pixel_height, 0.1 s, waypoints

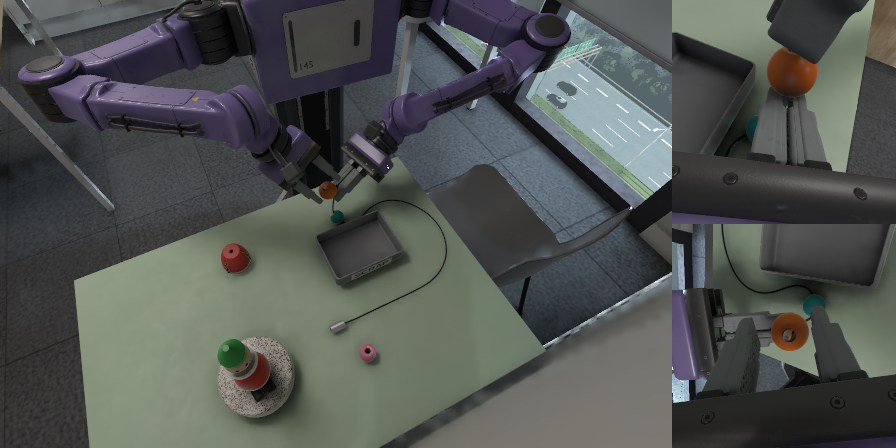R -32 540 425, 57 82 2, -62 45 -64, 44. L -11 594 449, -68 45 -58, -65 0 76, 6. Base. Camera 672, -1 85 53, 100 2 0

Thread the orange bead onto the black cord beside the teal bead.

R323184131500500500460 L334192077500500499495 B500500500
